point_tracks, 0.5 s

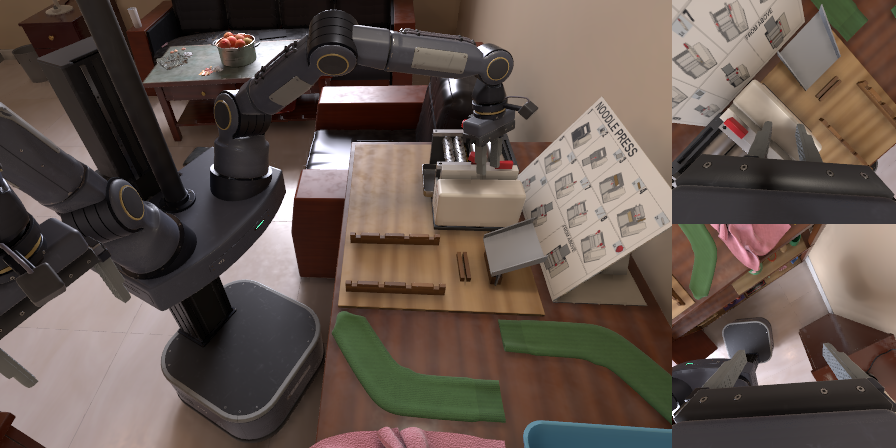R -291 119 469, 6 72 69, -52 62 -59, 110. L 344 -132 950, 18 81 55, -82 43 -37, 33. Base. Camera 786, -6 -72 -69
0: (9.8, 258.4, 0.385)
1: (121.6, 288.0, 0.507)
2: (17.8, 378.0, 0.430)
10: (488.4, 113.6, 0.884)
11: (478.9, 169.0, 0.940)
12: (495.2, 160.0, 0.960)
base: (0.000, 0.000, 0.000)

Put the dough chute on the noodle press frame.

0: (9.3, 258.5, 0.385)
1: (121.3, 288.0, 0.507)
2: (17.5, 378.2, 0.430)
10: (478.2, 159.1, 0.874)
11: (493.4, 209.3, 0.919)
12: (493.9, 194.7, 0.954)
